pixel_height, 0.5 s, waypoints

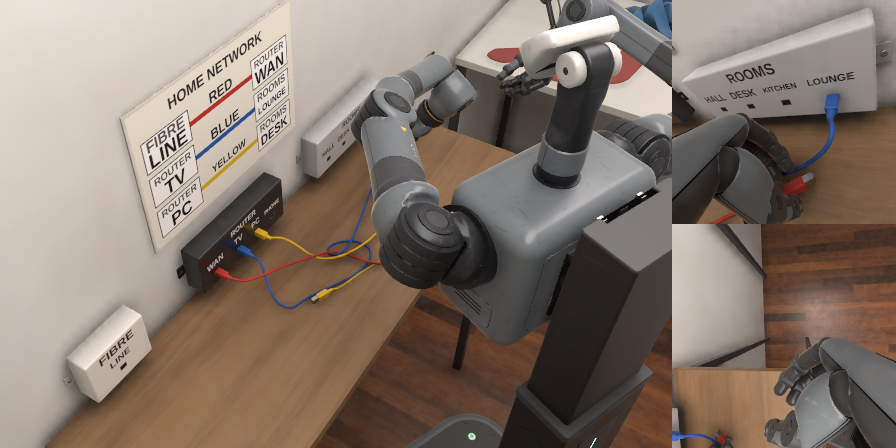R 386 906 1360, -87 46 -18, 40 87 28, 25, tips 17 26 123, 25 68 125, 6 67 124, -13 40 67. L 144 1049 1291, -2 98 20, 99 0 10, 24, tips 17 -26 124, 25 -67 125, 6 -68 125, -13 -40 67. Base. Camera 1077, 0 71 71, 100 0 0

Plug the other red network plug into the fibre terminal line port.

R504080171500500500501t500500500i500500500m500500500r500500499 L394153016500500500499t500499500i500500500m500501500r500500500 B500500500
